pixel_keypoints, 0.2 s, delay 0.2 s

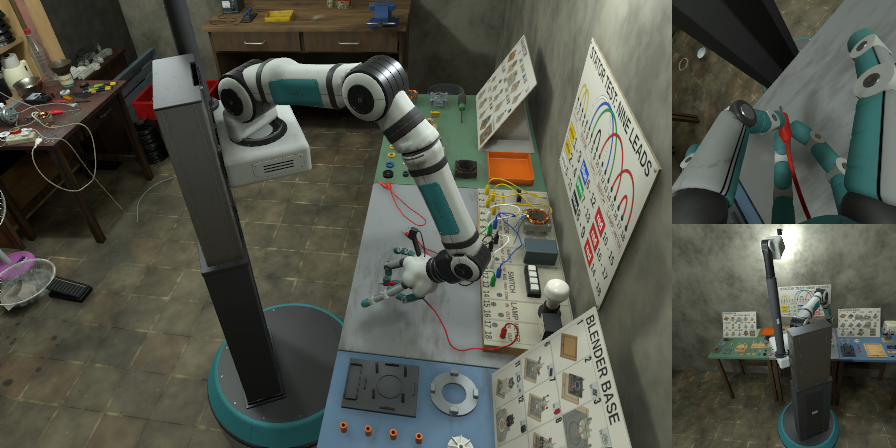R 135 147 1235, -59 28 76, 66 71 24, 8, tips 0 -11 143, 90 -29 145, 9 9 144, -8 9 143, -98 -32 141. Base. Camera 1017, -7 -75 -66

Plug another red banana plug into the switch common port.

R591518443561545458569549455t500517488i500500500m488487489r512487489l507502503 B500500500
